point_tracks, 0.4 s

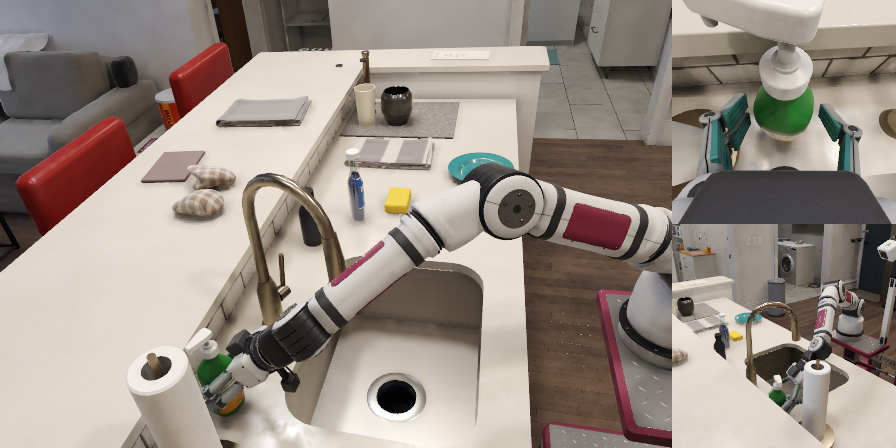R -203 270 915, -63 46 63, 34 -57 75, 88. Camera 1711, -10 -82 -57
0: (256.0, 355.5, 0.839)
1: (203.9, 400.9, 0.874)
2: (234.8, 352.2, 0.955)

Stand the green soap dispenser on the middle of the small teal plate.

0: (251.8, 357.8, 0.846)
1: (200.1, 402.5, 0.881)
2: (230.9, 354.5, 0.962)
